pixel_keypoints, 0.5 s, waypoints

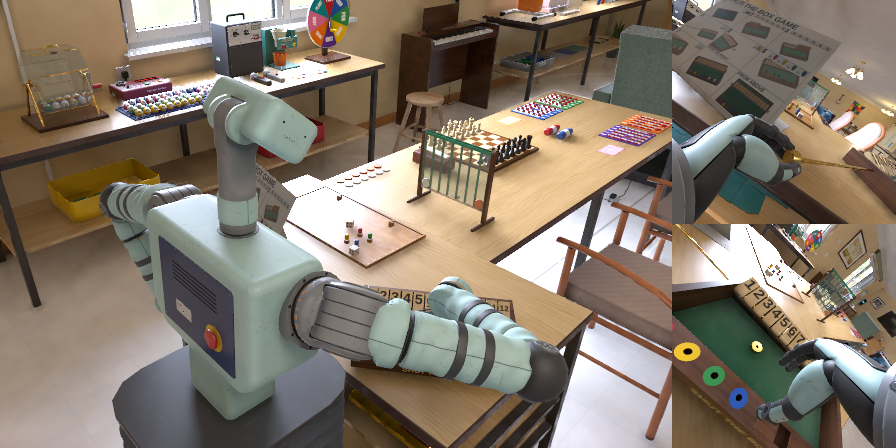R 233 255 1317, -1 87 50, 16 -49 86, 57, tips 13 4 104, 20 74 105, 6 74 105. L -231 188 1530, 96 27 -2, -16 49 -86, 14, tips 13 -27 104, 20 -54 106, 5 -53 105. Base. Camera 973, 1 -87 -50

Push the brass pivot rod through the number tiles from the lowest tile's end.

R614644509608723506609686511t500500500i500500500m500500500 L387587497428608500430601492t502483494i499511496m500507497 B500500500
